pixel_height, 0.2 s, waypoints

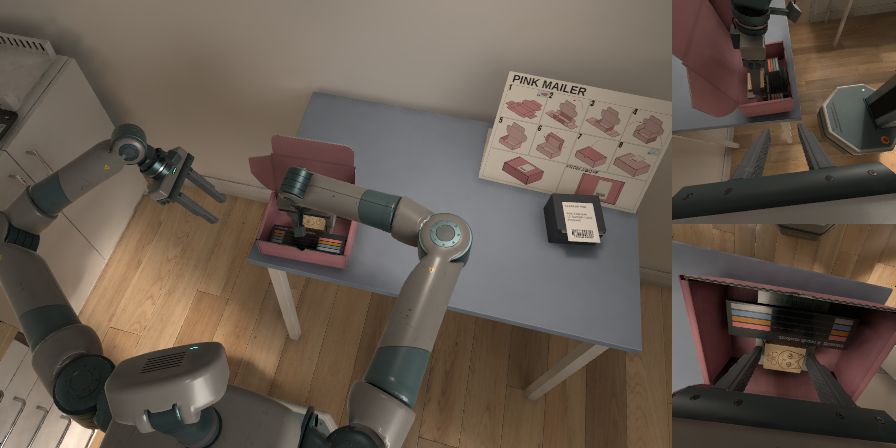R -93 1175 709, 6 97 25, -98 1 21, 82. L -324 1067 680, 55 82 -12, -22 0 -98, 50. Base. Camera 1207, -2 86 51, 100 3 0

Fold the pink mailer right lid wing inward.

R310216064500500500500 L215208140 B500500500
